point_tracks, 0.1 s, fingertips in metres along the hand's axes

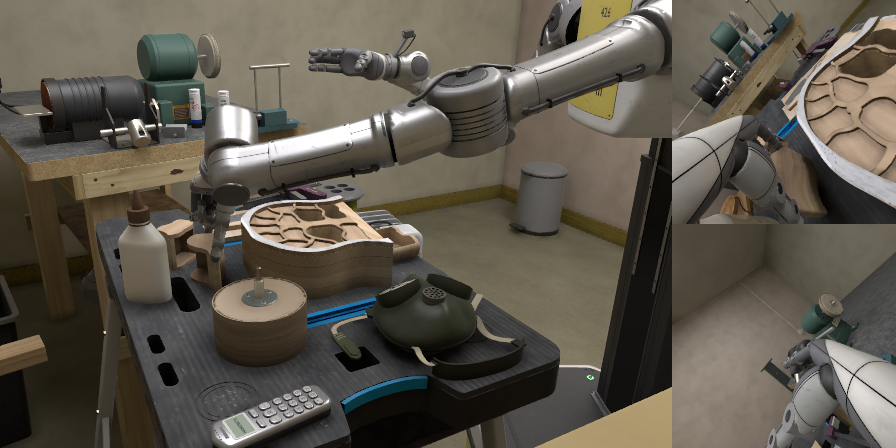R 0 -381 1340, -50 30 -81, -86 -28 43, 104, tips 9 -10 133, 25 112 135, 7 113 135, -11 113 131. L -212 29 992, -17 93 31, 38 35 -85, 62, tips 10 3 135, 17 -101 136, 7 -49 67, -11 -46 60. Camera 458, 0 -93 -36
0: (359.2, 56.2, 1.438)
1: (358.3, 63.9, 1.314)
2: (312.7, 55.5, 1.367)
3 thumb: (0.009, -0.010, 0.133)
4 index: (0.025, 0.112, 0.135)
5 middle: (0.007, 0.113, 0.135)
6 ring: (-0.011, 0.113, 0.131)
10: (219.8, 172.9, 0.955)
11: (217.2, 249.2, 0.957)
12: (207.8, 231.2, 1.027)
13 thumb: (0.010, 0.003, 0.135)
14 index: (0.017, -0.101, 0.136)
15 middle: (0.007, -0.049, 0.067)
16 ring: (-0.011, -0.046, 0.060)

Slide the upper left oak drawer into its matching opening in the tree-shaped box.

0: (359.2, 56.2, 1.437)
1: (358.4, 63.9, 1.314)
2: (312.8, 55.4, 1.367)
10: (218.5, 156.6, 0.946)
11: (215.2, 232.0, 0.953)
12: (207.3, 218.7, 1.010)
13 thumb: (0.009, -0.010, 0.137)
14 index: (0.017, -0.086, 0.137)
15 middle: (0.007, -0.048, 0.068)
16 ring: (-0.011, -0.045, 0.061)
